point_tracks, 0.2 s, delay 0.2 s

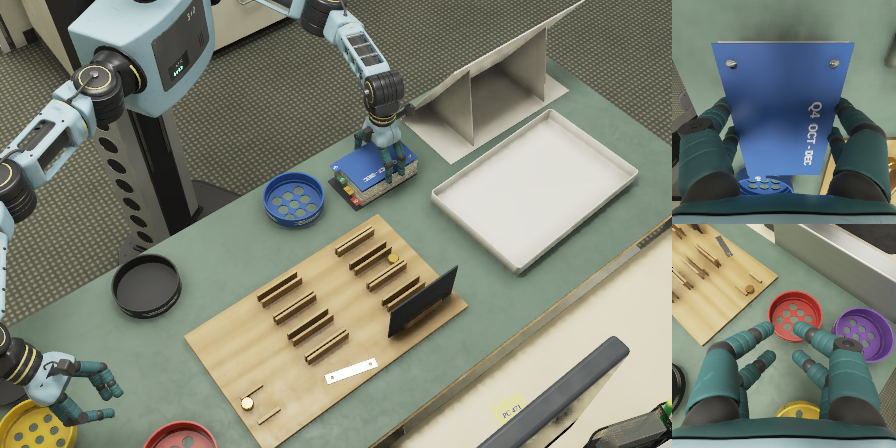R -383 298 1163, 69 52 50, -19 80 -57, 19, tips 19 -18 131, 19 17 131, -19 17 131, -19 -17 131. L 101 -151 1626, 0 59 81, 59 65 -47, 100, tips 19 58 132, 19 -59 132, -19 -58 132, -19 58 132. Base. Camera 1297, 0 -58 -81
0: (38.9, 372.4, 1.103)
1: (108.6, 391.3, 1.174)
2: (99.8, 413.3, 1.152)
3: (0.019, -0.018, 0.131)
4: (0.019, 0.017, 0.131)
5: (-0.019, 0.017, 0.131)
6: (-0.019, -0.017, 0.131)
10: (380.9, 121.5, 1.529)
11: (394.6, 173.8, 1.598)
12: (362.6, 142.4, 1.655)
13: (0.019, 0.058, 0.132)
14: (0.019, -0.059, 0.132)
15: (-0.019, -0.058, 0.132)
16: (-0.019, 0.058, 0.132)
base: (0.000, 0.000, 0.000)

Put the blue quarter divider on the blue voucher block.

0: (38.9, 372.4, 1.103)
1: (108.6, 391.3, 1.174)
2: (99.9, 413.2, 1.152)
3: (0.019, -0.017, 0.131)
4: (0.019, 0.018, 0.131)
10: (380.6, 123.5, 1.534)
11: (394.8, 176.4, 1.601)
12: (361.8, 143.4, 1.661)
13: (0.019, 0.061, 0.132)
14: (0.019, -0.062, 0.132)
15: (-0.019, -0.062, 0.132)
16: (-0.019, 0.062, 0.132)
